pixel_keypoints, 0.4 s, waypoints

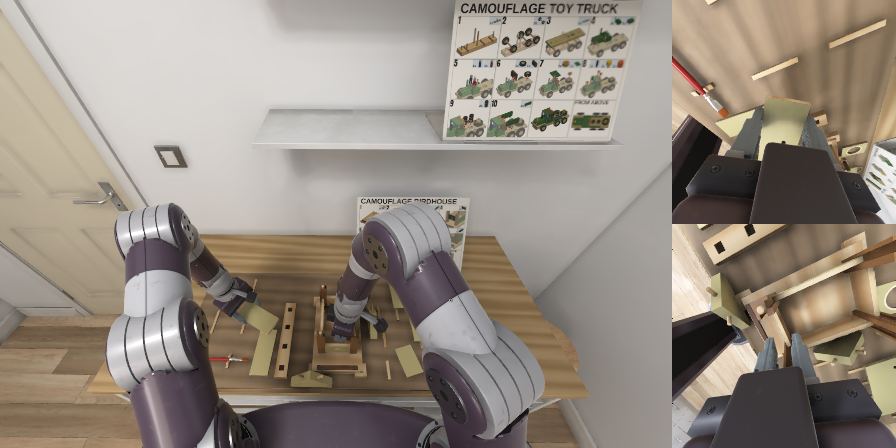R 13 303 729, -12 71 69, 23 -66 72, 23. L -272 273 818, 23 68 70, 51 -70 50, 54. Base. Camera 864, 0 -73 -69

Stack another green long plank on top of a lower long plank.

R528609468500646460512631469 L419591450453606430437628469 B500500500
